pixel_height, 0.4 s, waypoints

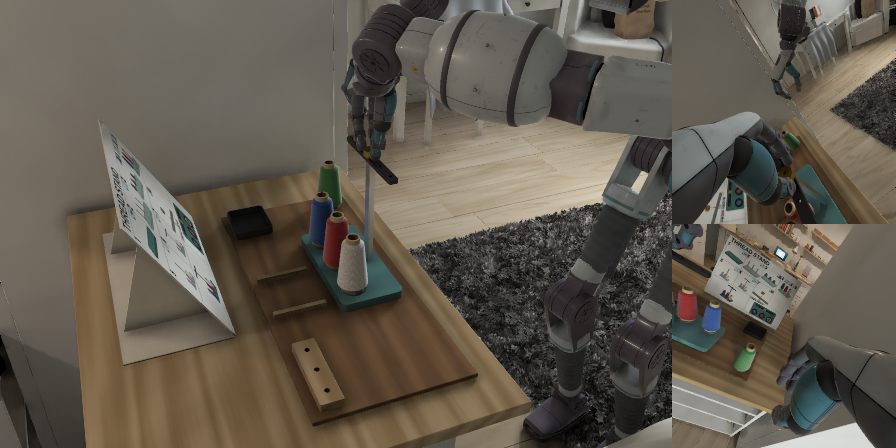R 81 606 1445, 0 100 -1, -98 0 -22, 31, tips 22 32 153, 33 84 155, 9 84 154. L 62 532 1084, -1 100 0, 27 0 -96, 20, tips 21 -37 154, 34 -77 155, 9 -78 155. Camera 807, 0 54 84, 100 0 0

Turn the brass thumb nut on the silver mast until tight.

R372102202500499500499t499500500i500500500m500500500 L371140281501446500506t500502500i500496500m500496500
